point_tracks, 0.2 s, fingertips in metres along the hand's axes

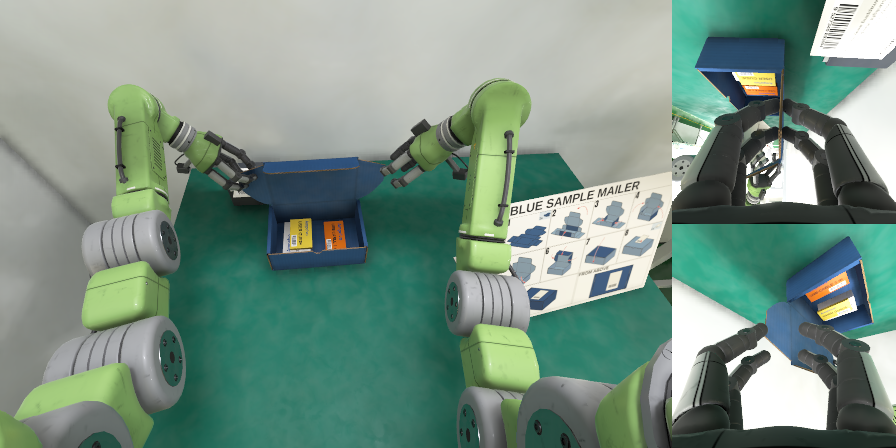R 134 -126 702, -47 23 85, -54 69 -49, 34, tips 19 -25 147, 18 24 146, -18 25 146, -18 -25 147. L -211 -113 752, 66 41 62, -7 -79 61, 0, tips 19 3 146, 18 -10 146, -18 -11 144, -18 3 145. Base. Camera 719, 0 -60 -80
0: (434.2, 143.7, 0.600)
1: (399.8, 160.4, 0.715)
2: (389.1, 174.7, 0.689)
3 thumb: (0.019, -0.025, 0.147)
4 index: (0.018, 0.024, 0.146)
5 middle: (-0.018, 0.025, 0.146)
6 ring: (-0.018, -0.025, 0.147)
10: (201.3, 148.1, 0.677)
11: (248.0, 173.2, 0.758)
12: (247.2, 179.0, 0.746)
13 thumb: (0.019, 0.003, 0.146)
14 index: (0.018, -0.010, 0.146)
15 middle: (-0.018, -0.011, 0.144)
16 ring: (-0.018, 0.003, 0.145)
base: (0.000, 0.000, 0.000)

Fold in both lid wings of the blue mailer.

0: (436.2, 130.2, 0.623)
1: (397.5, 153.7, 0.730)
2: (393.5, 169.1, 0.699)
6 ring: (-0.018, -0.025, 0.146)
10: (201.1, 148.0, 0.677)
11: (247.9, 173.2, 0.757)
12: (247.0, 179.0, 0.745)
13 thumb: (0.019, -0.012, 0.137)
14 index: (0.018, 0.013, 0.134)
15 middle: (-0.018, 0.006, 0.137)
16 ring: (-0.018, -0.017, 0.134)
